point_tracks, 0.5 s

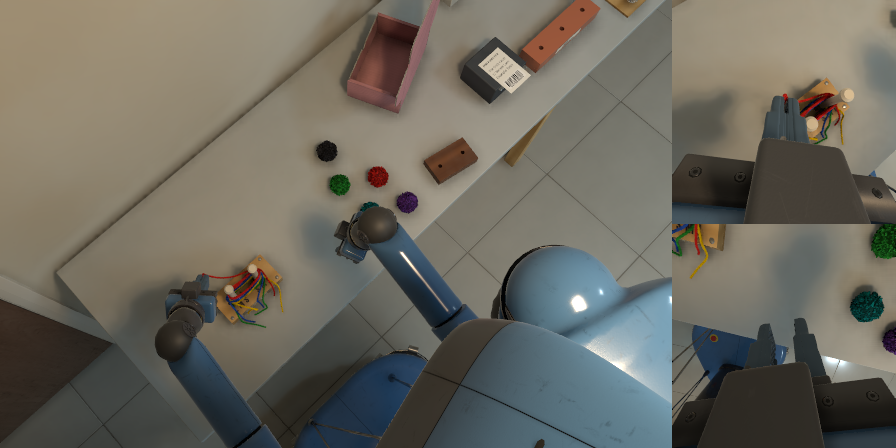R 21 46 1452, -26 19 95, 38 -89 27, 22. L -286 126 1405, 3 -40 92, 100 4 -2, 2. Base. Camera 2366, 0 -30 -95
0: (360.2, 234.5, 1.338)
1: (340.8, 252.3, 1.446)
2: (347.9, 235.2, 1.458)
10: (188.3, 310.8, 1.295)
11: (206.7, 282.0, 1.404)
12: (196.4, 281.6, 1.405)
base: (0.000, 0.000, 0.000)

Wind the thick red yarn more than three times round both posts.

0: (360.0, 234.3, 1.338)
1: (340.7, 252.1, 1.446)
2: (347.8, 235.0, 1.458)
10: (216.2, 346.6, 1.347)
11: (228.4, 322.5, 1.463)
12: (219.5, 323.2, 1.463)
